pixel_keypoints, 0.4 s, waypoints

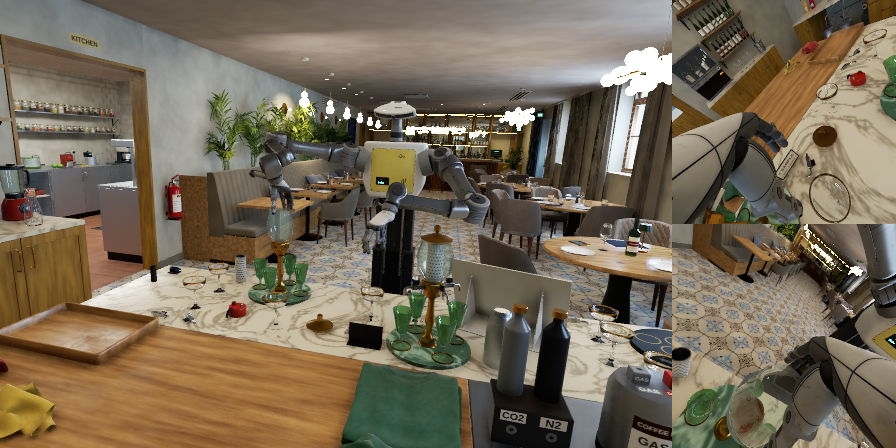R -251 -63 1763, -2 98 20, 34 -18 92, 104, tips 8 -14 131, 24 116 133, 6 117 133, -11 117 129. L 149 92 1547, -3 98 21, 66 -14 73, 77, tips 11 -4 134, 26 -97 136, 7 -98 135, -11 -44 71. Base. Camera 702, 3 -98 -21

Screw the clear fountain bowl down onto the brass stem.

R443437499437481499447474501t500500500m500499501r500500500 L539489500545531503529537497t500500500m500500500r500500499 B500500500
